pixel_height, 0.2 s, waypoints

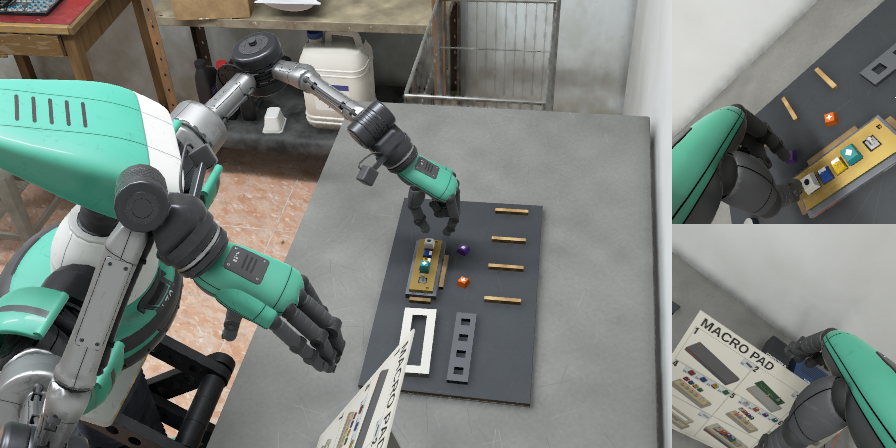R -126 690 630, 0 100 0, 97 0 -24, 96, tips 15 -12 123, 21 106 124, 4 106 125, -13 107 122, -28 104 102. L 75 1005 1148, 1 100 0, -95 1 30, 11, tips 15 -29 124, 15 -65 125, 6 -43 74, -10 -40 66, -22 -39 60. Base. Camera 1077, -6 65 76, 100 10 0

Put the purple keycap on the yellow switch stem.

R281337387 L452224073500527500501t500500500i500500500m499499500r500500500l500500500
